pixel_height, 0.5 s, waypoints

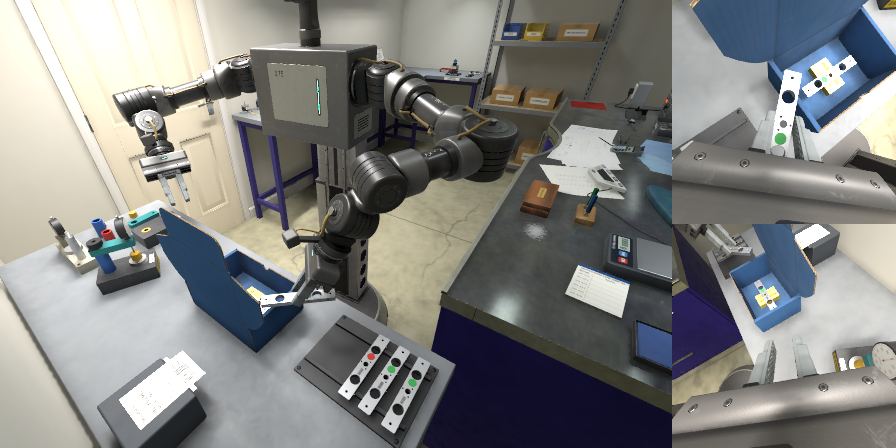R -421 389 712, 38 71 -59, -84 0 -54, 24. L -92 475 450, -53 84 -6, -10 0 99, 25. Base. Camera 597, -2 56 83, 100 3 0

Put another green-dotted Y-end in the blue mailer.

R178198208 L248274116500569500489
